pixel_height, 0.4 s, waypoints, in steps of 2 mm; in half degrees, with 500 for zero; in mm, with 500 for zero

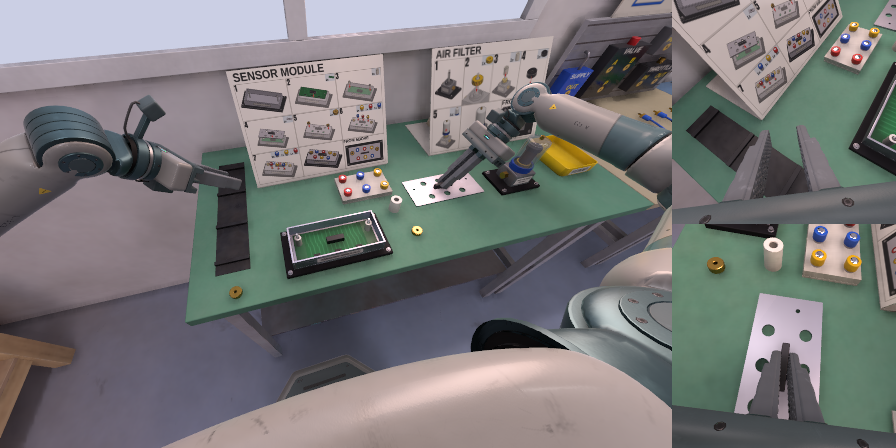R 319 499 525, -54 83 -15, -27 0 96, 10. L -246 384 412, 37 75 54, 83 0 -56, 34. Camera 1372, 0 80 60, 100 0 0

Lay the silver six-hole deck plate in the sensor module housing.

R446172457500500500490 L227179494500500500500
